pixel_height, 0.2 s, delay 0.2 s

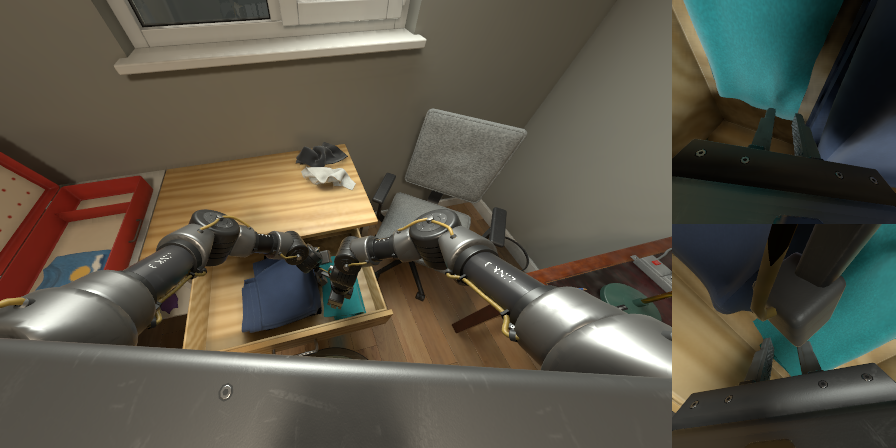R -2 830 251, -13 99 -9, 28 13 95, 31. L -60 846 419, 16 90 41, -96 23 -13, 25. Base. Head 3 54. Camera 892, 0 81 58, 100 0 0

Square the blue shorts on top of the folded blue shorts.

R330300061510468506499 L319260046498499502500 B500500500 E499500
